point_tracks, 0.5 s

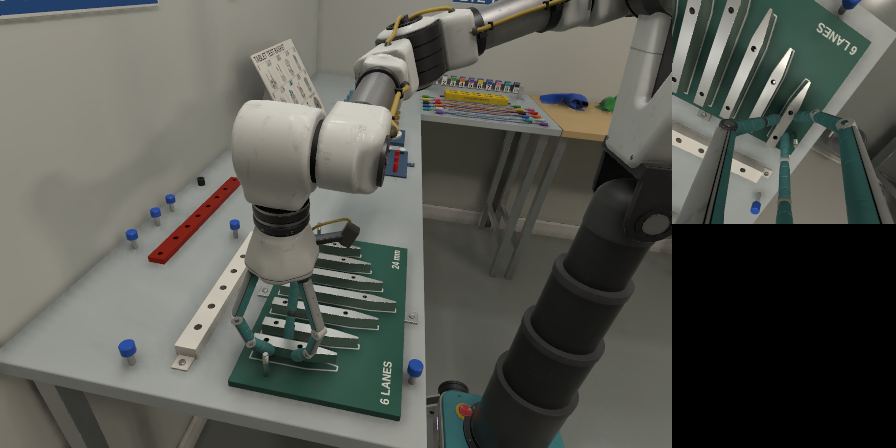R -69 164 533, -6 82 57, -18 55 -81, 23, tips 0 -12 201, 18 12 200, -18 12 200. Base. Camera 473, 7 -84 -54
0: (282.5, 277.5, 0.464)
1: (288.8, 329.9, 0.550)
2: (279.8, 355.1, 0.515)
3: (0.000, -0.012, 0.201)
4: (0.018, 0.012, 0.200)
5: (-0.018, 0.012, 0.200)
base: (0.000, 0.000, 0.000)

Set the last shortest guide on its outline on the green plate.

0: (282.7, 284.5, 0.470)
1: (287.5, 339.1, 0.551)
2: (281.6, 356.1, 0.527)
3: (0.000, 0.000, 0.197)
4: (0.017, 0.008, 0.199)
5: (-0.017, 0.008, 0.199)
